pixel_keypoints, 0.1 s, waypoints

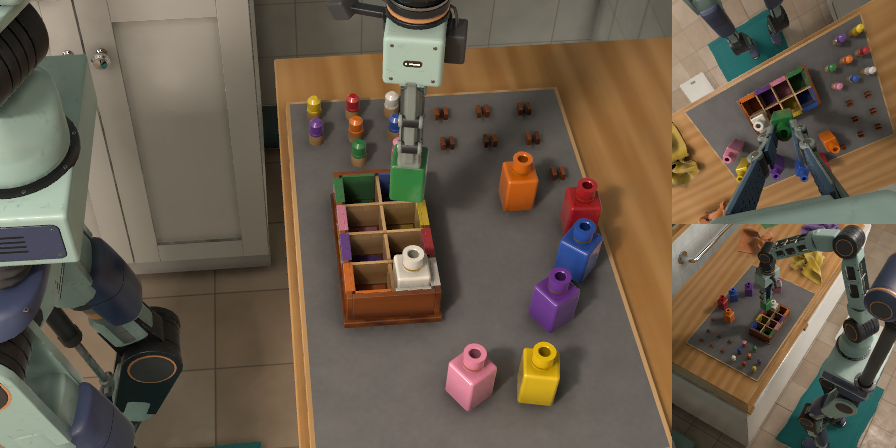R 84 -93 1174, 2 66 75, 13 -75 65, 23. Base. Camera 1037, 0 -65 -76

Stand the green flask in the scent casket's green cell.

R530205538530342539527312533 B500501500
